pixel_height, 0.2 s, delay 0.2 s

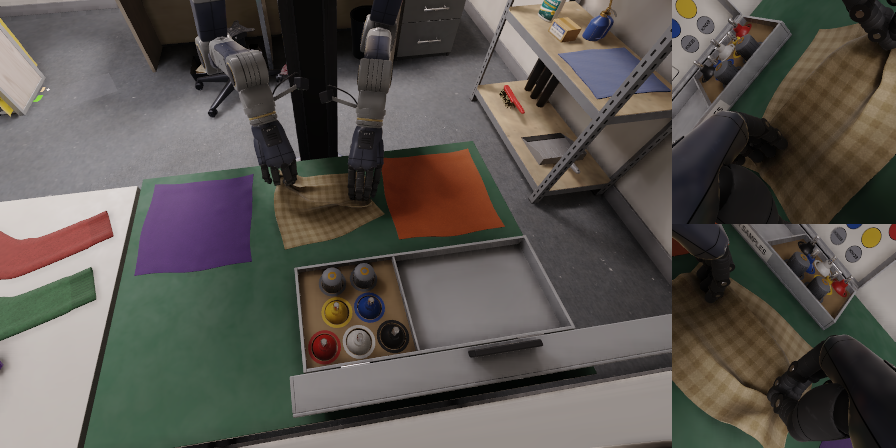R -120 584 502, -1 100 -1, 41 -1 -91, 0, tips 19 52 120, 23 56 127, 8 51 126, -12 47 122, -28 49 109. L 47 616 516, 1 100 -2, 17 2 99, 79, tips 15 0 124, 21 -93 126, 4 -94 125, -12 -95 121, -27 -95 107. Base. Camera 638, -1 84 54, 100 1 0

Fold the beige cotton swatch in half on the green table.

R287176054t502528480i496471485m497487493r500500500l500500500 L356180020500500500499t499500500r500500500l500500500 B500500500
